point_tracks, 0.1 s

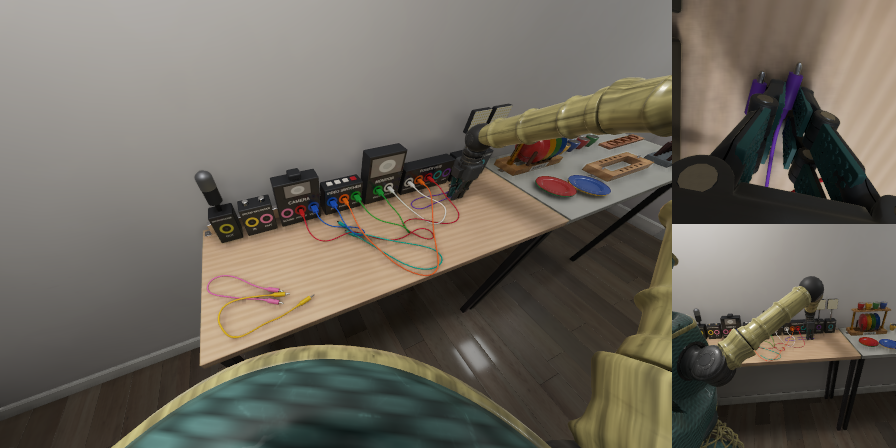R 478 -121 893, 5 69 73, 34 67 -66, 10. Base. Head 5 46. Camera 1414, 0 -70 -72
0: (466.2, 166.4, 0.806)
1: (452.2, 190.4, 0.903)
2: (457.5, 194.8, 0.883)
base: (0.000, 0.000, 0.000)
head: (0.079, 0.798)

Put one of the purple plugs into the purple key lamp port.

0: (466.7, 165.8, 0.804)
1: (453.4, 190.6, 0.898)
2: (456.9, 193.6, 0.885)
